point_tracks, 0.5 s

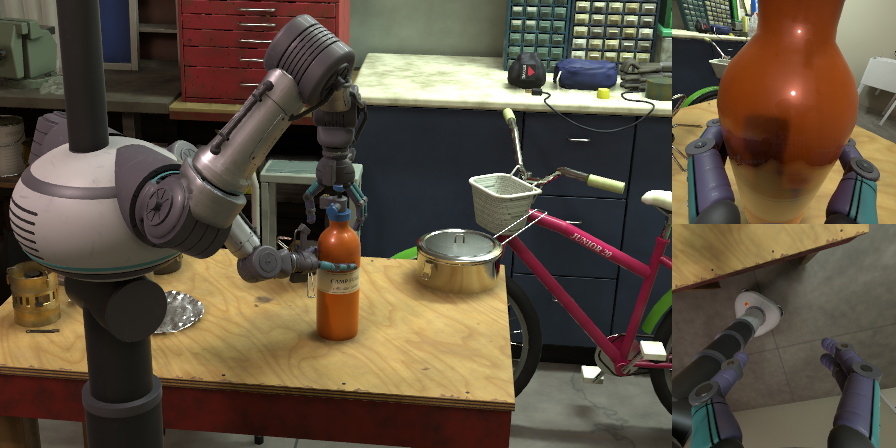R -2 -6 1481, -1 93 36, 96 11 -25, 60, tips 0 -36 96, 8 35 96, -8 35 97. L 4 66 1879, 81 -3 58, 57 29 -77, 76, tips 0 43 96, 8 -44 97, -8 -44 97. Camera 892, 1 -93 -36
0: (334.8, 140.0, 1.437)
1: (307.7, 215.8, 1.491)
2: (359.9, 221.8, 1.471)
3: (0.000, -0.036, 0.096)
4: (0.008, 0.035, 0.096)
5: (-0.008, 0.035, 0.097)
10: (282.8, 262.0, 1.809)
11: (352.0, 266.8, 1.842)
12: (322.8, 250.6, 1.916)
13: (0.000, 0.043, 0.096)
14: (0.008, -0.044, 0.097)
15: (-0.008, -0.044, 0.097)

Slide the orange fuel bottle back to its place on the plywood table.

0: (334.7, 140.1, 1.437)
1: (307.6, 215.8, 1.491)
2: (359.9, 221.9, 1.471)
3: (0.000, -0.035, 0.096)
4: (0.008, 0.036, 0.096)
5: (-0.008, 0.036, 0.097)
10: (282.8, 261.8, 1.809)
11: (353.2, 267.2, 1.839)
12: (321.7, 249.8, 1.919)
13: (0.000, 0.050, 0.095)
14: (0.008, -0.049, 0.096)
15: (-0.008, -0.049, 0.097)
